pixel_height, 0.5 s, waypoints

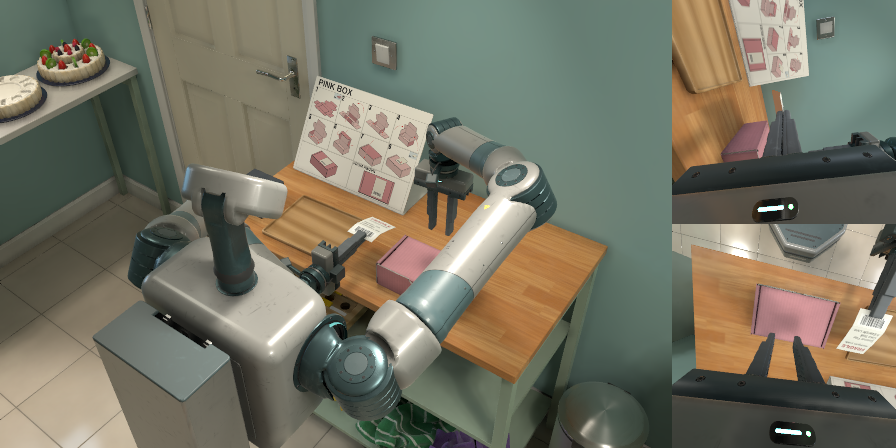R 198 1107 1294, 0 100 -1, -83 1 56, 34. L 2 1168 1337, 61 0 79, 0 -100 0, 0. Base. Camera 1301, -3 64 77, 100 5 0

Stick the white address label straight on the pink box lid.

R441225195501507500500 L409257132500500500499 B500500500
